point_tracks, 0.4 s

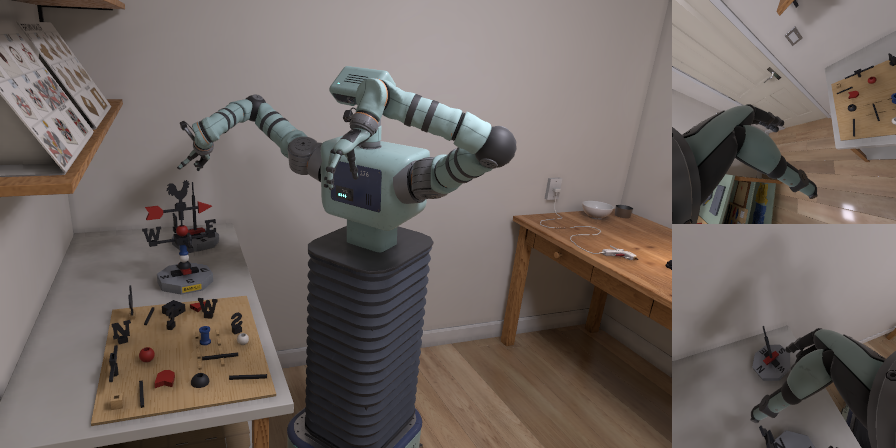R -499 -192 1781, -70 63 33, 40 -3 91, 60, tips 12 -10 103, 13 88 104, 5 36 62. L 14 -100 1165, -4 94 35, 62 -25 75, 81, tips 13 10 103, 18 -89 104, 3 -90 105. Base. Camera 807, 4 -94 -34
0: (210.9, 143.1, 1.740)
1: (181.1, 166.1, 1.744)
2: (196.5, 167.6, 1.817)
3: (0.012, -0.010, 0.103)
4: (0.013, 0.088, 0.104)
5: (0.005, 0.036, 0.062)
10: (343.7, 124.6, 1.123)
11: (354.6, 174.3, 1.202)
12: (327.3, 182.8, 1.127)
13: (0.013, 0.010, 0.103)
14: (0.018, -0.089, 0.104)
15: (0.003, -0.090, 0.105)
base: (0.000, 0.000, 0.000)

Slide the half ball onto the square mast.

0: (211.0, 143.1, 1.743)
1: (181.2, 166.0, 1.747)
2: (196.7, 167.6, 1.820)
3: (0.013, -0.011, 0.104)
4: (0.012, 0.089, 0.104)
10: (343.6, 123.9, 1.125)
11: (354.5, 173.6, 1.204)
12: (327.3, 182.0, 1.129)
base: (0.010, 0.015, 0.000)
